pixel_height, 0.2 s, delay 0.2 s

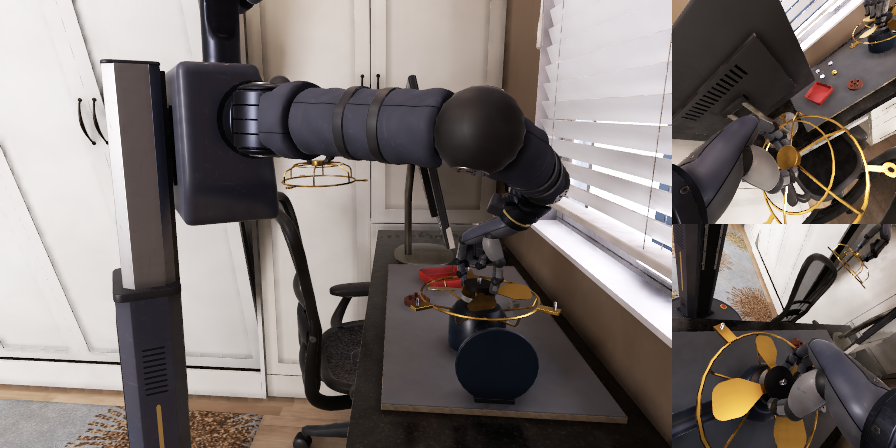R 256 310 829, 0 100 0, -61 0 79, 31, tips 15 14 125, 15 77 126, 6 44 73, -10 41 64, -21 40 58. L -54 129 1357, -1 100 0, -100 -1 8, 33, tips 15 -24 124, 23 -71 126, 7 -72 125, -10 -43 56, -22 -42 51. Base. Camera 454, 0 23 97, 100 2 0

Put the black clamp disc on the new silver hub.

R477281144500500500512t500490500i500511500m500500499r500500500l500500500 L317158326500500500485t502481495i501510498m498510496r500500500l500500500 B500500500
